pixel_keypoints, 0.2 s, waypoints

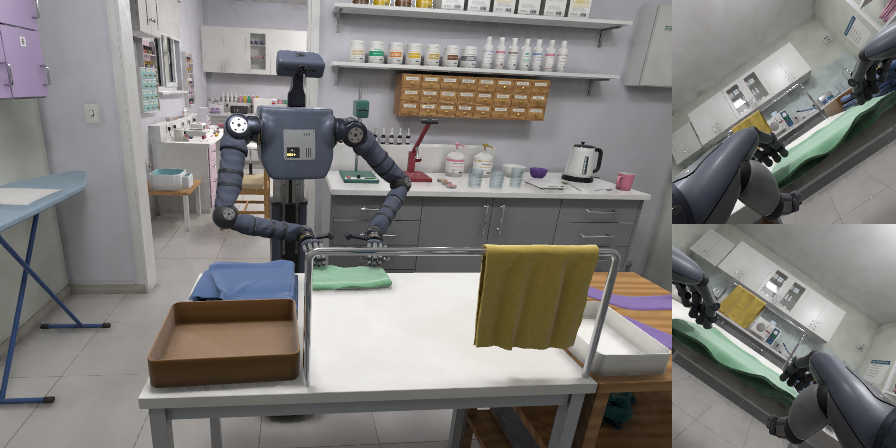R -55 149 1480, 19 85 -50, 17 -53 -83, 50, tips 15 15 124, 21 79 125, 4 79 125, -12 79 122, -28 82 109. L 123 151 1501, -8 84 -53, -3 53 85, 50, tips 15 -14 124, 21 -79 125, 4 -79 125, -12 -80 122, -27 -82 109. Base. Camera 614, 4 -95 -31

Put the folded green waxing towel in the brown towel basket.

R478522493483572487485559493t500500500i500500500m500500500r500500500l500500500 L536521492533570487535558493t500500500i500500500m500500500r500500500l500500500 B500500500
